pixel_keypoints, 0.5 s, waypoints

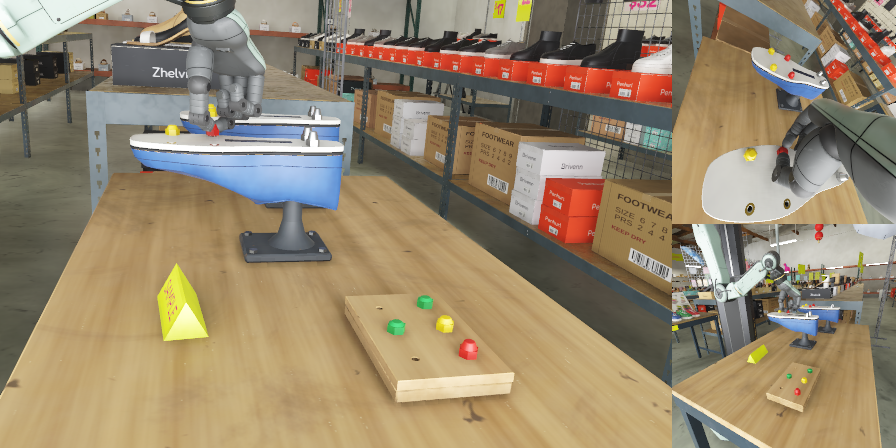R -167 -125 849, -11 98 15, 35 -11 93, 2, tips 23 41 129, 24 72 131, 8 52 89, -13 49 80. Base. Camera 297, 6 -96 -29

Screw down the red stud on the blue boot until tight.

R390232487370364505383366490t500509494i502488494m500500492r500500494 B500500500
